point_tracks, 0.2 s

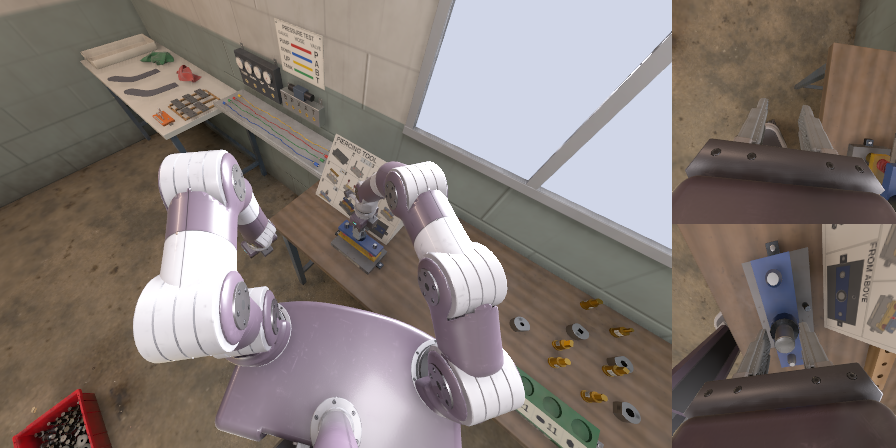R 93 26 880, 0 54 84, 68 -62 39, 42. L -255 76 798, -29 25 92, 72 -58 38, 44. Base. Camera 904, 0 -55 -84
0: (363.6, 211.2, 0.779)
1: (354.8, 235.5, 0.868)
2: (365.6, 224.8, 0.892)
10: (258.4, 239.1, 0.687)
11: (266.5, 239.8, 0.810)
12: (250.2, 251.8, 0.785)
base: (0.000, 0.000, 0.000)

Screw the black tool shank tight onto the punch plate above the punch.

10: (258.4, 239.0, 0.687)
11: (266.5, 239.8, 0.810)
12: (250.2, 251.7, 0.786)
